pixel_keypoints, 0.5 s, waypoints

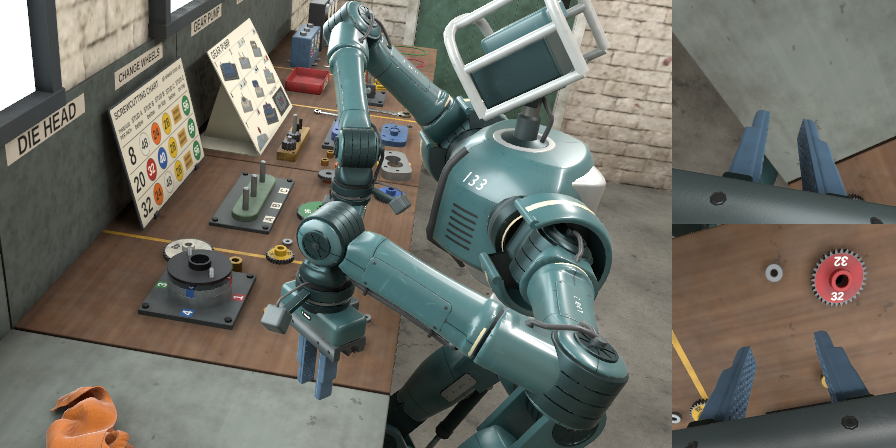R 13 64 1274, -10 88 46, -15 45 -88, 50. L -26 195 933, -10 89 45, -62 -41 67, 25. Base. Camera 760, 9 -88 -47

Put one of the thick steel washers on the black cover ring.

R541503515540581513528610516 L487612499468718500489747500 B500500500
